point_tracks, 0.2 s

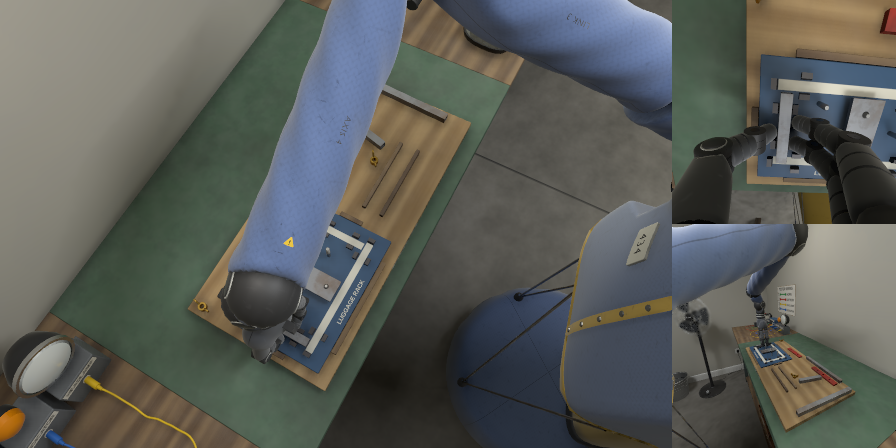R -97 190 943, 7 34 94, 47 -84 27, 17, tips 0 -21 177, 15 20 178, -15 18 178. Base. Camera 992, -5 -37 -93
0: (269.1, 316.0, 0.831)
1: (276.6, 336.2, 0.938)
2: (286.7, 318.0, 0.948)
3: (0.000, -0.021, 0.177)
4: (0.015, 0.020, 0.178)
5: (-0.015, 0.018, 0.178)
base: (0.000, 0.000, 0.000)

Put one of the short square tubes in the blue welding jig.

0: (269.3, 316.0, 0.831)
1: (276.4, 336.8, 0.938)
2: (287.2, 317.2, 0.949)
5: (-0.015, 0.020, 0.178)
